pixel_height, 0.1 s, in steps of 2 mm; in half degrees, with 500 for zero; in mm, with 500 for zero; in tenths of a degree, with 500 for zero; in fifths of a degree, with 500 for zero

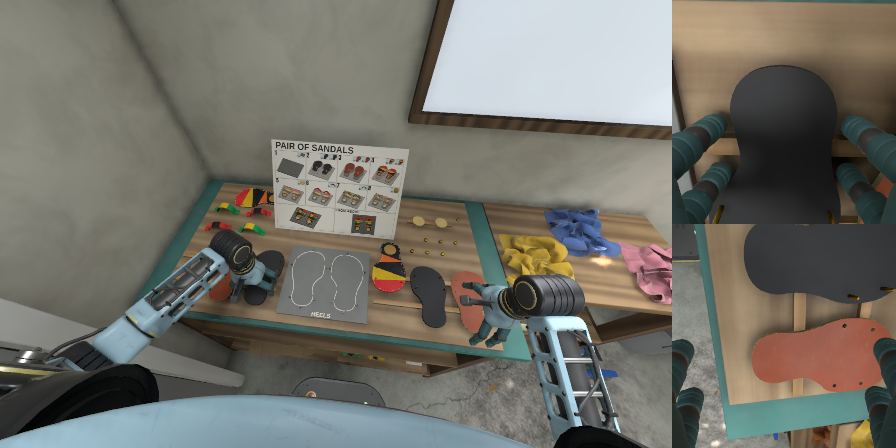R 347 602 179, 2 99 17, 11 -17 98, 112, tips 19 -66 131, 19 66 131, -19 66 131, -19 -66 131. L -234 685 284, 0 100 1, -99 0 11, 73, tips 19 45 131, 19 -45 131, -19 -45 131, -19 46 131. Base. Head 6 53. Camera 1565, 0 80 60, 100 0 0

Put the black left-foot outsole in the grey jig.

R477312482t500500500i500500500m500500500r500500500 L257284440500500500492t500495500i500505500m500500499r500496500 B500500500
